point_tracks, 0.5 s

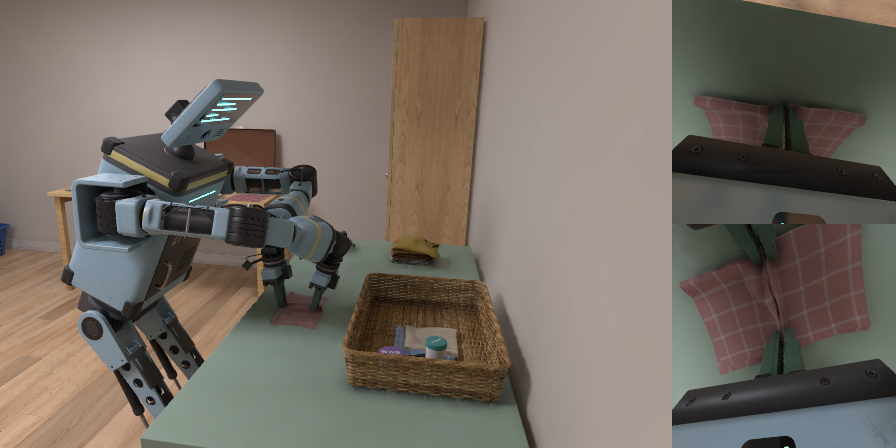R -64 243 1447, -28 91 31, 26 -23 94, 4. L -163 239 1472, 16 97 19, 27 -23 94, 5. Base. Camera 622, 1 -97 -25
0: (324.7, 269.1, 1.410)
1: (312.4, 306.0, 1.435)
2: (314.9, 302.9, 1.458)
10: (273.9, 263.9, 1.449)
11: (282.8, 299.9, 1.484)
12: (279.7, 303.1, 1.460)
base: (0.000, 0.000, 0.000)

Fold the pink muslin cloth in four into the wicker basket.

0: (324.8, 259.4, 1.403)
1: (312.7, 296.5, 1.430)
2: (314.6, 294.0, 1.449)
10: (273.7, 254.1, 1.442)
11: (282.7, 290.4, 1.477)
12: (279.6, 293.6, 1.452)
